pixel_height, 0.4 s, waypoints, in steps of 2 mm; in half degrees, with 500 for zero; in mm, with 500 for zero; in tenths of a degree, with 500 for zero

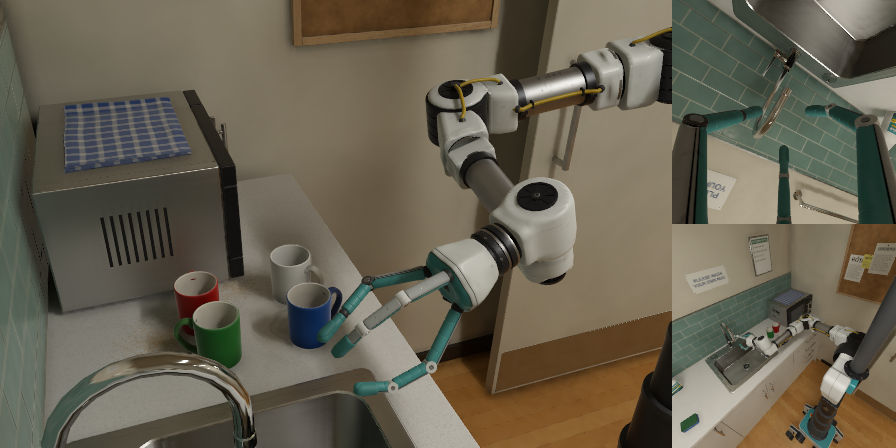R 11 496 549, -82 37 -44, 47 0 -88, 69, tips 0 -41 199, 35 20 200, -35 20 199. Base. Camera 1697, 0 51 86, 100 0 0

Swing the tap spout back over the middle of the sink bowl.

done
